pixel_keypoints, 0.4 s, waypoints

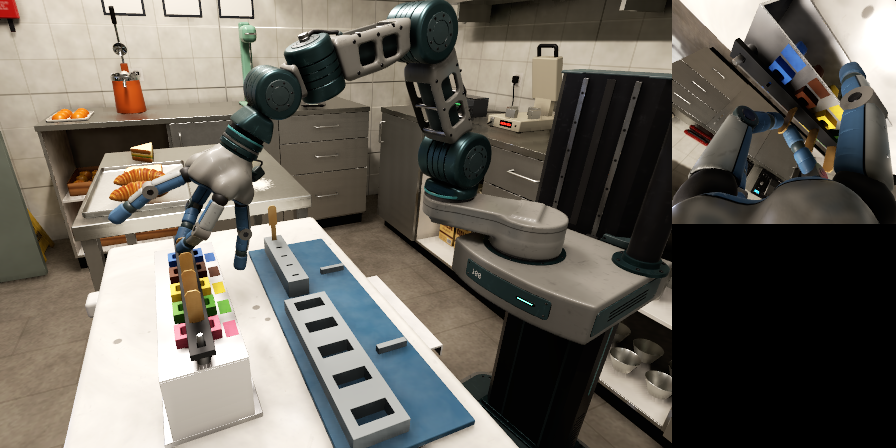R -233 25 615, -54 83 13, 40 39 -83, 6, tips 0 -14 157, 99 0 156, 0 11 157, -98 0 155. Base. Camera 1297, 0 -91 -41

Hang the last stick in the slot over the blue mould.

R387413492347507495349519488t500499501i522500486m500504500r478500487 B500500500
